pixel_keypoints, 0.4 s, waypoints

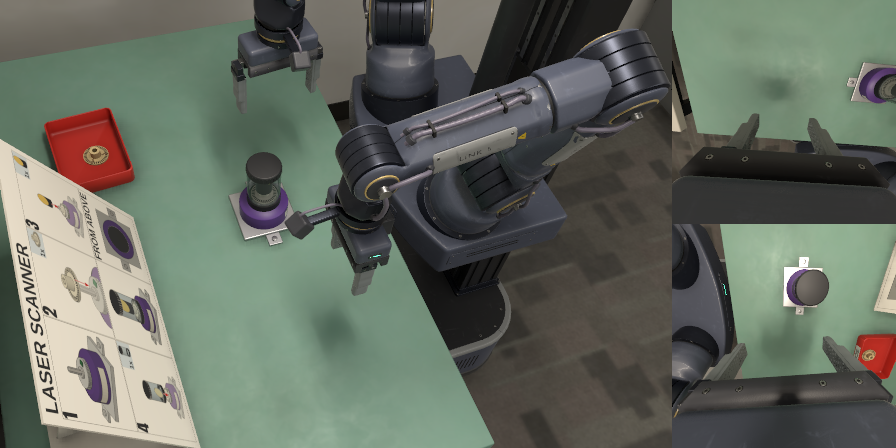R -94 -208 1122, -9 57 82, -88 34 -33, 110. L 18 56 992, -10 57 82, -36 -79 50, 70. Base. Camera 1014, 9 -57 -82

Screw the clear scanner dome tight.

done
